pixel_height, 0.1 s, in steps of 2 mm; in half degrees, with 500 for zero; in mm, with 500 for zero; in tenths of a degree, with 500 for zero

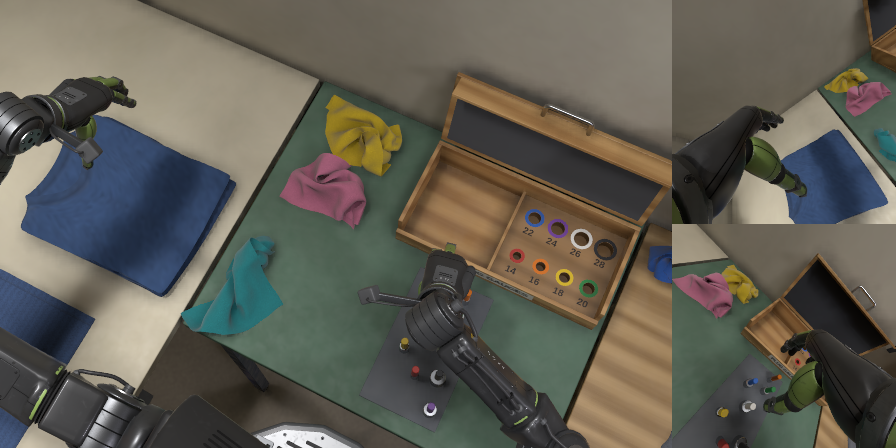R 105 1341 383, 1 100 0, 29 0 96, 81, tips 15 -2 124, 24 91 126, 6 96 125, -10 40 67, -21 39 59. L -402 1146 583, 0 100 0, -45 0 -89, 96, tips 15 12 123, 21 -106 124, 4 -106 125, -13 -107 122, -28 -104 102. Base. Camera 2371, -4 94 35, 100 4 0

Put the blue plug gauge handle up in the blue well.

R433288511500500500480t500512500i500489500m500488500r500500501l501500500 B500500500
